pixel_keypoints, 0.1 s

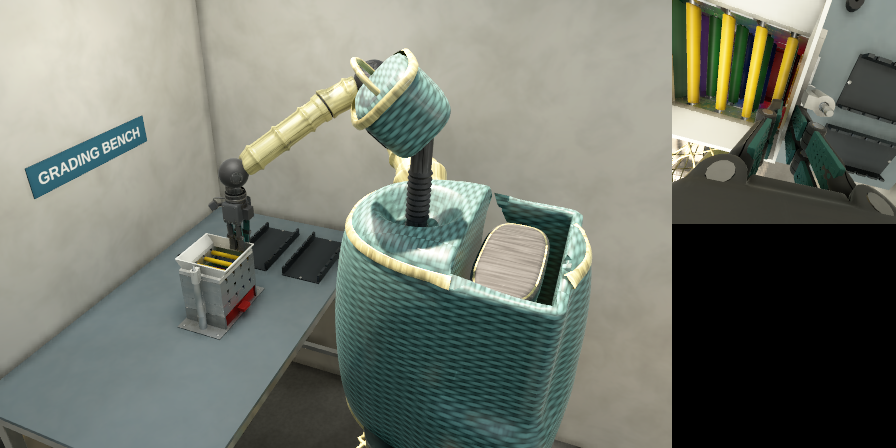R -295 58 1683, 0 88 47, 39 -43 81, 16. Base. Camera 1084, -1 -87 -50

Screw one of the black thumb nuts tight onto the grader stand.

R400461492400518492406510492 B500500500
